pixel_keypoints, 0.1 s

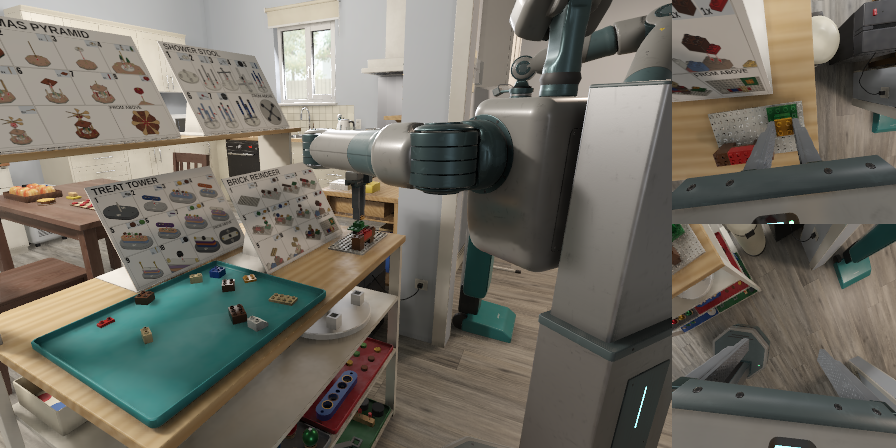R 584 -233 1244, 1 96 29, 91 -13 40, 128. L 83 -34 1382, 1 96 30, 47 -27 84, 31. Base. Camera 458, -1 -95 -30

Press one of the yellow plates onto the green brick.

R680337500659395500691391500 L522438500523483497520487504 B500500500
